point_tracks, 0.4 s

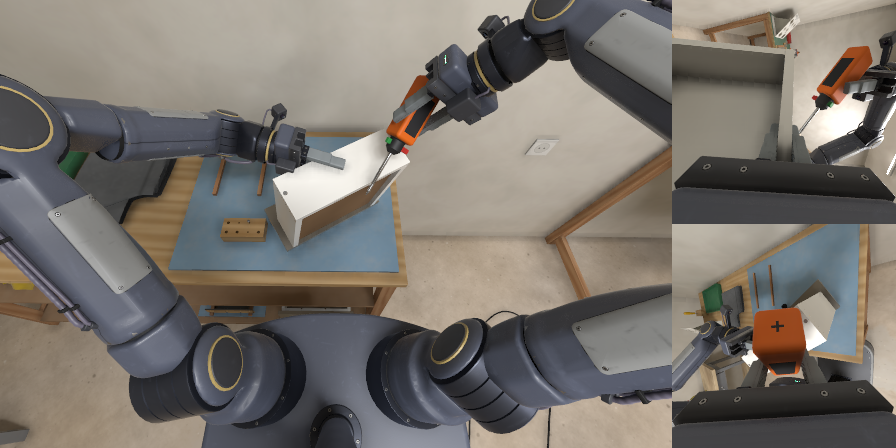R 129 -177 494, -59 25 76, 80 30 52, 42. L 3 -114 565, 96 26 9, 16 -27 -95, 15. Base. Head 0 60. Camera 746, 0 -50 -87
0: (477.0, 76.1, 0.403)
1: (397.2, 111.8, 0.478)
2: (420.8, 129.3, 0.510)
10: (277.2, 147.9, 0.554)
11: (338.2, 161.1, 0.548)
12: (335.3, 169.3, 0.581)
base: (0.000, 0.000, 0.000)
head: (0.002, 1.045)

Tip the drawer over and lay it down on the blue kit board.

0: (508.1, 80.2, 0.426)
1: (429.4, 114.5, 0.506)
2: (446.8, 134.2, 0.525)
10: (276.4, 148.7, 0.541)
11: (338.1, 155.1, 0.569)
12: (334.8, 159.3, 0.588)
